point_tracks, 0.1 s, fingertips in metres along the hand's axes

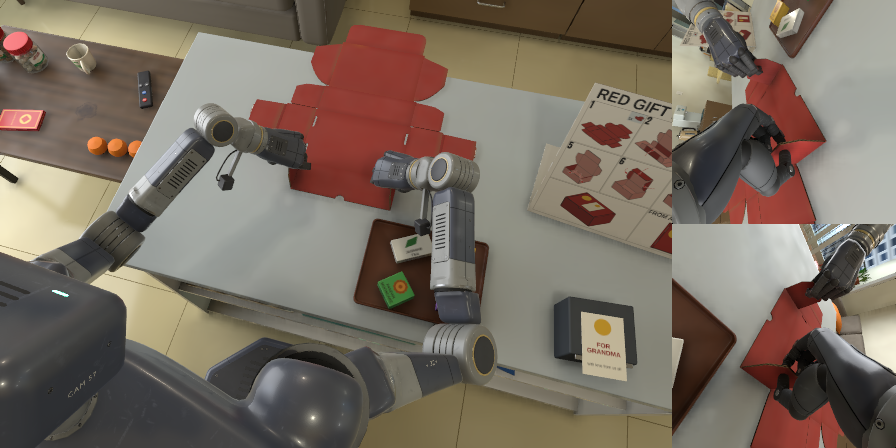R 124 -88 1012, 15 6 99, -95 -25 16, 0, tips 17 37 106, 20 50 108, 6 45 63, -10 42 56, -22 42 51. L -95 -137 1044, 12 6 99, -97 -20 13, 0, tips 18 -36 106, 20 -50 106, 7 -45 63, -10 -43 56, -22 -42 51. Base. Camera 952, -4 -39 -92
0: (388.7, 174.8, 0.894)
1: (394.7, 184.7, 1.010)
2: (386.0, 182.6, 1.014)
3 thumb: (0.017, 0.037, 0.106)
4 index: (0.020, 0.050, 0.108)
5 middle: (0.006, 0.045, 0.063)
6 ring: (-0.010, 0.042, 0.056)
7 little: (-0.022, 0.042, 0.051)
10: (281.7, 152.2, 0.925)
11: (289.8, 162.6, 1.045)
12: (298.2, 164.2, 1.042)
13 thumb: (0.018, -0.036, 0.106)
14 index: (0.020, -0.050, 0.106)
15 middle: (0.007, -0.045, 0.063)
16 ring: (-0.010, -0.043, 0.056)
17 little: (-0.022, -0.042, 0.051)
base: (0.000, 0.000, 0.000)

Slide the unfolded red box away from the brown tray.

0: (371.8, 171.5, 0.898)
1: (379.7, 181.7, 1.015)
2: (371.1, 179.6, 1.018)
3 thumb: (0.020, 0.052, 0.096)
4 index: (0.022, 0.035, 0.096)
6 ring: (-0.010, 0.043, 0.056)
10: (265.6, 149.4, 0.930)
11: (275.4, 160.2, 1.050)
12: (283.6, 161.7, 1.047)
13 thumb: (0.020, -0.052, 0.096)
14 index: (0.022, -0.038, 0.098)
17 little: (-0.021, -0.042, 0.050)
